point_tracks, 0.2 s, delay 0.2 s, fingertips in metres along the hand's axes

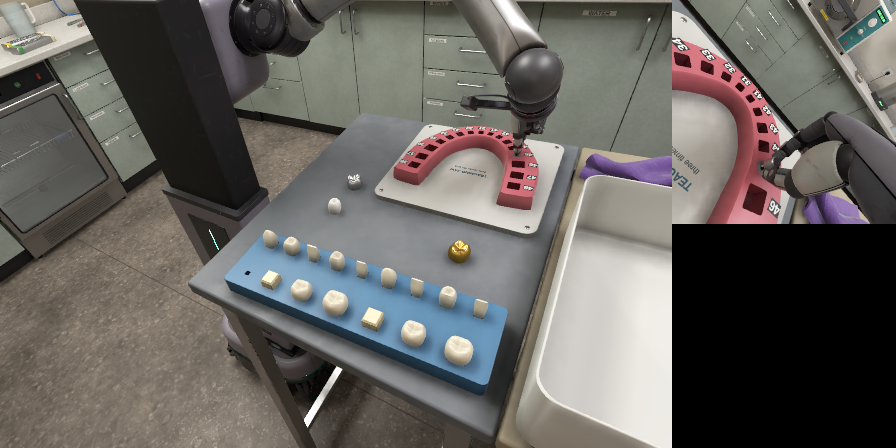R 333 -143 711, 15 70 70, 52 -65 55, 1, tips 13 31 104, 13 50 105, 5 38 53, -8 37 47. Base. Camera 477, -13 -73 -67
0: (531.8, 81.1, 0.627)
1: (516.9, 147.4, 0.705)
2: (519.9, 141.3, 0.716)
3 thumb: (0.013, 0.031, 0.104)
4 index: (0.013, 0.050, 0.105)
5 middle: (0.005, 0.038, 0.053)
6 ring: (-0.008, 0.037, 0.047)
base: (0.000, 0.000, 0.000)

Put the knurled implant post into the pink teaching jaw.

0: (531.6, 82.8, 0.628)
1: (516.7, 148.7, 0.706)
2: (519.7, 142.6, 0.718)
3 thumb: (0.014, 0.043, 0.100)
4 index: (0.015, 0.038, 0.100)
5 middle: (0.005, 0.037, 0.054)
